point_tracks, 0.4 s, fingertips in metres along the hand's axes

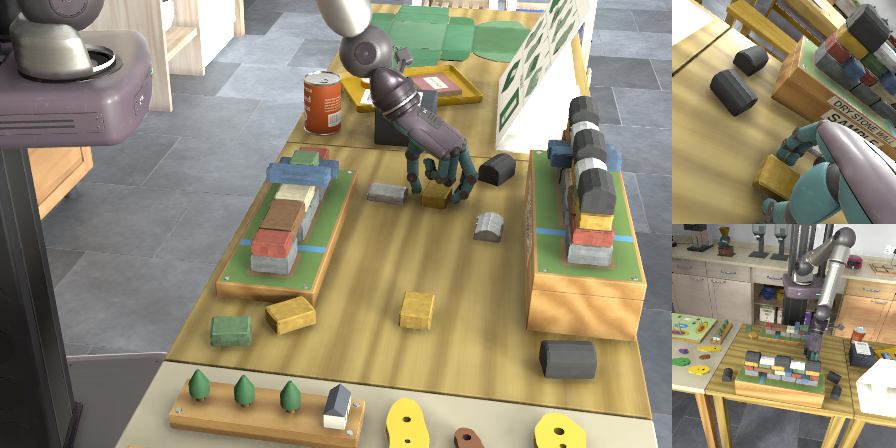R 153 -53 1321, 0 87 50, 94 17 -30, 48, tips 15 16 124, 24 78 126, 6 78 125, -10 40 66, -21 40 59. Base. Camera 627, 0 -87 -49
0: (441.2, 114.0, 1.261)
1: (414.7, 184.1, 1.331)
2: (458.1, 191.4, 1.311)
3 thumb: (0.015, 0.016, 0.124)
4 index: (0.024, 0.078, 0.126)
5 middle: (0.006, 0.078, 0.125)
6 ring: (-0.010, 0.040, 0.066)
7 little: (-0.021, 0.040, 0.059)
base: (0.000, 0.000, 0.000)

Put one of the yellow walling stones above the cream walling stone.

0: (441.3, 116.3, 1.263)
1: (415.7, 186.4, 1.332)
2: (457.4, 193.3, 1.313)
3 thumb: (0.015, 0.019, 0.124)
4 index: (0.024, 0.075, 0.125)
5 middle: (0.006, 0.075, 0.125)
